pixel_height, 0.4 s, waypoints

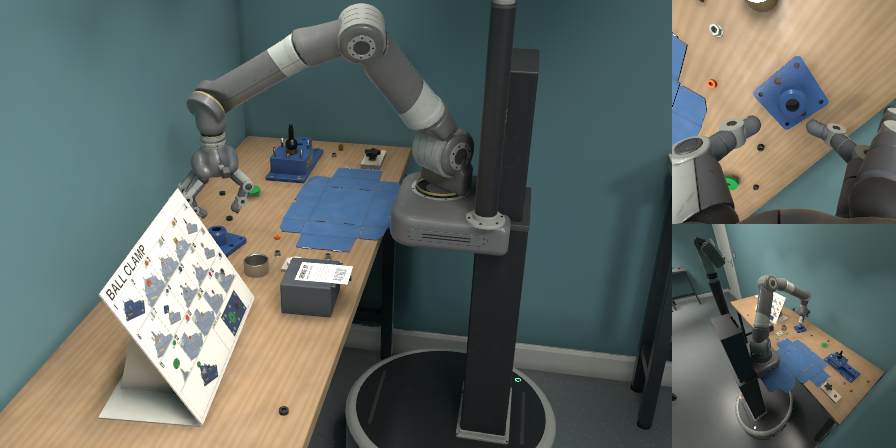R -297 860 1767, 0 100 0, -93 1 -36, 59, tips 0 -43 167, 30 125 157, 0 40 169, -30 125 157. Base. Camera 953, 0 45 89, 100 1 0

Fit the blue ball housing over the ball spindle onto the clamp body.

R215218077499500500501t500500500i500501500m500500500r500500500 B500500500
